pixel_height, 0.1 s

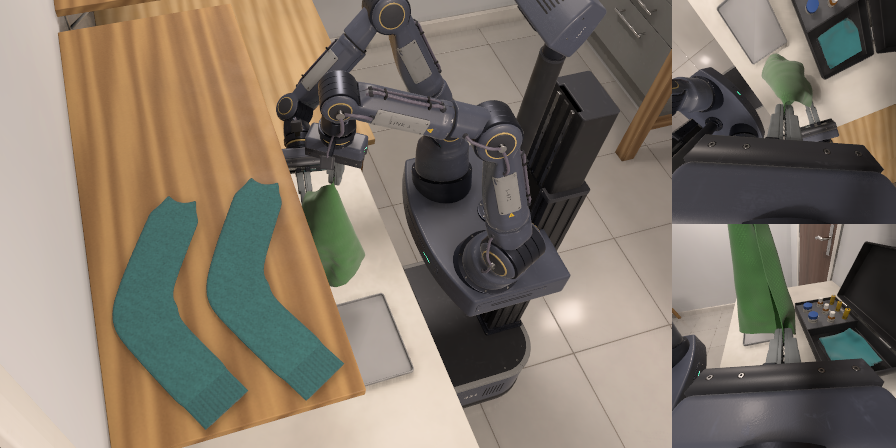R -27 1260 947, 15 31 -94, -99 0 -16, 2. L 32 1078 866, 1 100 0, -96 0 29, 2. Base. Camera 1466, 3 82 57, 100 -3 0

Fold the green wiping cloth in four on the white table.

R306195207503498501498 L335175389501518500498
